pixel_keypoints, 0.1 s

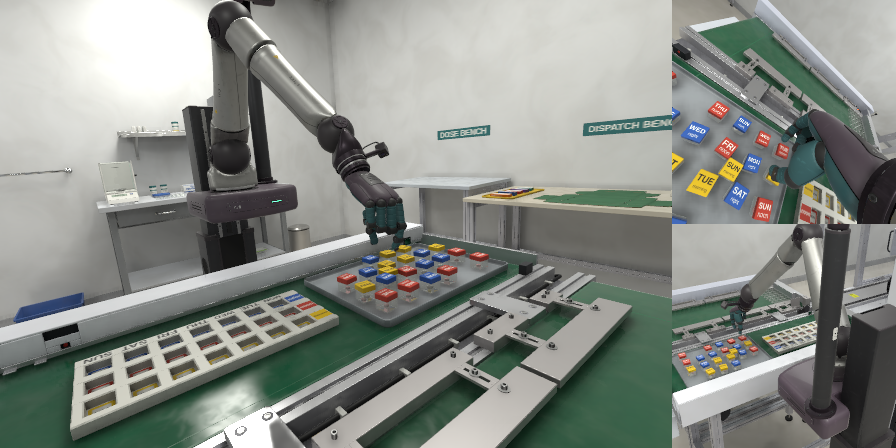R 93 32 644, 7 97 21, 58 13 -80, 26, tips 15 18 125, 15 75 125, 6 43 74, -10 41 66, -21 39 60. Base. Camera 286, -8 -98 -21

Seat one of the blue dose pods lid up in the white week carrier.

R577454519571543514587549522t500500500i500500500m500500500r500500500l500500500 B500500500
